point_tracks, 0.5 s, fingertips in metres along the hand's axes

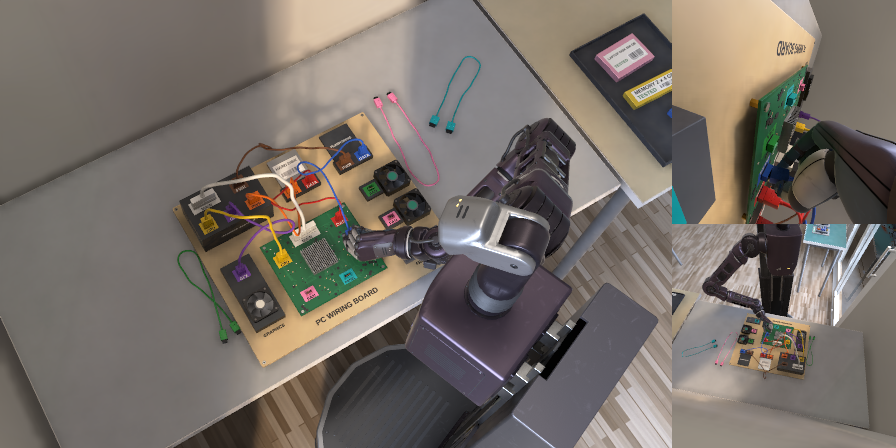R 33 19 1677, -53 -46 72, -81 51 -27, 1, tips 6 32 102, 13 53 105, 6 38 53, -9 36 47, -18 35 43. Base. Camera 1583, 3 -40 -92
0: (384.7, 261.1, 1.591)
1: (355.2, 229.6, 1.679)
2: (347.0, 234.9, 1.674)
3 thumb: (0.006, 0.032, 0.102)
4 index: (0.013, 0.053, 0.105)
5 middle: (0.006, 0.038, 0.053)
6 ring: (-0.009, 0.036, 0.047)
7 little: (-0.018, 0.035, 0.043)
base: (0.000, 0.000, 0.000)

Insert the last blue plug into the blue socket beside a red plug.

0: (388.5, 251.8, 1.590)
1: (356.1, 229.3, 1.685)
2: (348.4, 233.6, 1.677)
3 thumb: (0.016, 0.057, 0.090)
4 index: (0.020, 0.022, 0.089)
